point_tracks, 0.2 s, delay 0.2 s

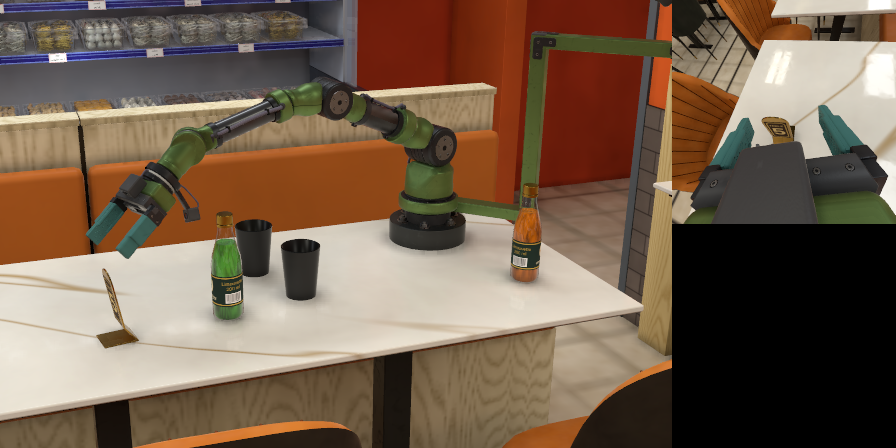R -384 30 1582, -56 77 -30, -67 -21 71, 94. Camera 1477, 0 -94 -33
0: (153.3, 187.2, 1.618)
1: (126.6, 248.2, 1.541)
2: (93.4, 233.4, 1.623)

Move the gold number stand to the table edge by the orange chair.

0: (151.4, 195.3, 1.600)
1: (127.7, 255.7, 1.517)
2: (89.2, 242.3, 1.592)
